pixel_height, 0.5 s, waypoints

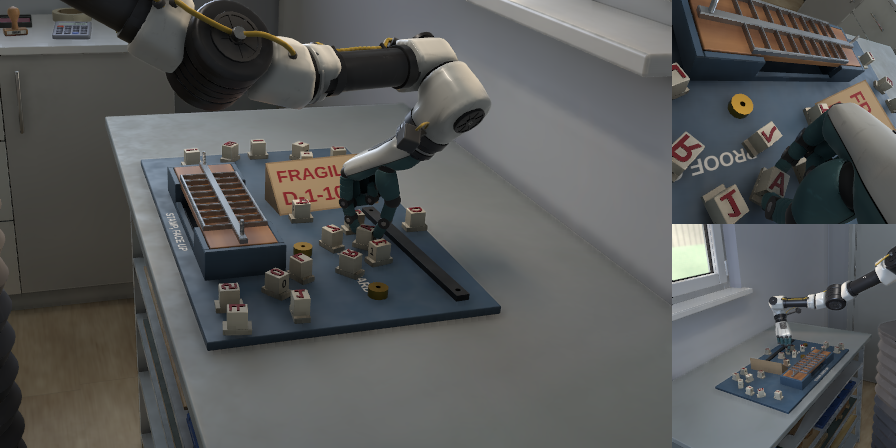R 67 503 1122, 0 100 0, -89 0 46, 10, tips 15 27 124, 15 61 125, 7 45 63, -10 42 56, -22 42 51. Base. Camera 548, 2 41 91, 100 -5 0

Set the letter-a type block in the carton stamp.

R360175115500504500490t501514496i502487495m500500500r500502499l500500500 B500500500
